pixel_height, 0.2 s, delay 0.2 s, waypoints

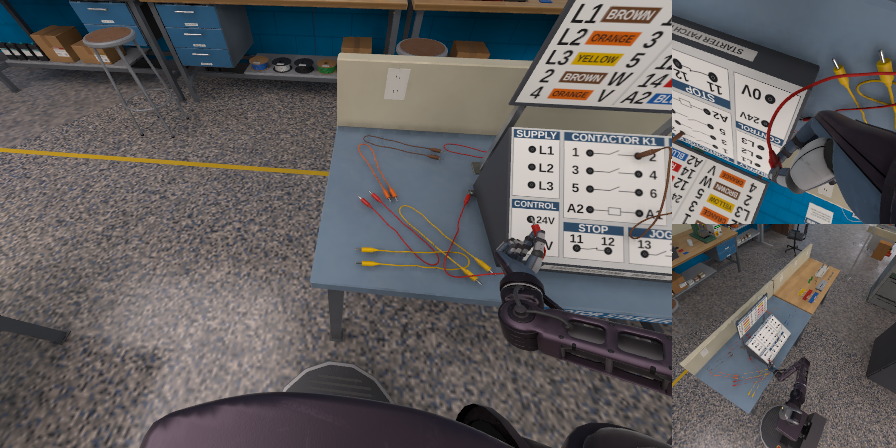R 409 433 276, 51 -47 72, 2 84 54, 2, tips 12 29 104, 13 48 106, 6 38 53, -9 36 47, -18 35 43. Base. Head 6 55. Camera 581, 0 82 58, 100 0 0

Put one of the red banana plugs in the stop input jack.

R553242160488498466498t503521491i504479490m500500500r500500500l500500501 B500501500
